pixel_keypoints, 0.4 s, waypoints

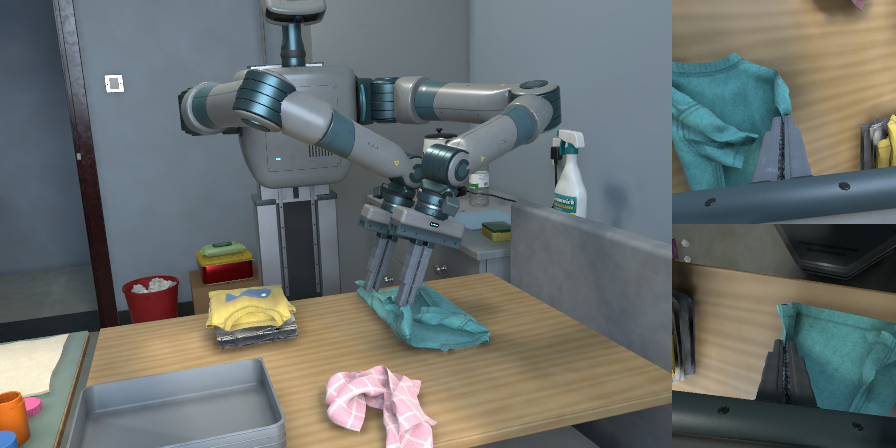R 77 133 1341, -29 95 12, 92 23 32, 4. L 127 141 1158, -28 95 12, -91 -22 -34, 3. Base. Camera 478, -5 -97 -23

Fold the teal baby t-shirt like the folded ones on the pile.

R565516508539589505545593503 L611530515578613510590620510 B500500500
